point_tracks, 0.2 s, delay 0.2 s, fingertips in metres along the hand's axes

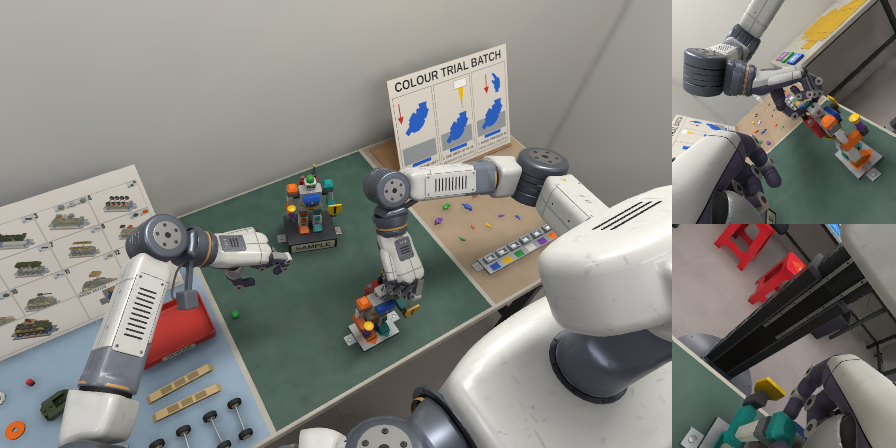R 122 131 929, -18 66 73, 51 70 -51, 10, tips 18 29 107, 18 64 108, 7 45 63, -10 43 56, -22 42 51. L -129 100 837, 19 53 83, -92 39 -3, 21, tips 17 -22 106, 17 -72 107, 6 -44 74, -10 -40 66, -21 -39 59. Base. Camera 960, 5 -61 -79
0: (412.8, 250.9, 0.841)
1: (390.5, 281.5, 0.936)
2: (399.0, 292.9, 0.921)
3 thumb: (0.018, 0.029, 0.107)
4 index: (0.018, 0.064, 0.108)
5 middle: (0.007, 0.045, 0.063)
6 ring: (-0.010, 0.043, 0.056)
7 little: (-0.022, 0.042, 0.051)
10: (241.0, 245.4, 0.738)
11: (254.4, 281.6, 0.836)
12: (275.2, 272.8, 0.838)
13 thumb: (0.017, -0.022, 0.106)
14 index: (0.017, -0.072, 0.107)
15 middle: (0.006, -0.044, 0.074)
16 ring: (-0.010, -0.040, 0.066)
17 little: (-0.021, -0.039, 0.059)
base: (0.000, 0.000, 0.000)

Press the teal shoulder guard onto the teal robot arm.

0: (412.5, 252.1, 0.844)
1: (391.6, 284.3, 0.937)
2: (397.2, 291.8, 0.926)
3 thumb: (0.018, 0.034, 0.105)
4 index: (0.019, 0.059, 0.106)
6 ring: (-0.011, 0.043, 0.056)
7 little: (-0.021, 0.041, 0.052)
10: (241.0, 245.5, 0.738)
11: (254.4, 281.7, 0.836)
12: (275.1, 272.9, 0.838)
13 thumb: (0.017, -0.021, 0.107)
17 little: (-0.021, -0.039, 0.058)
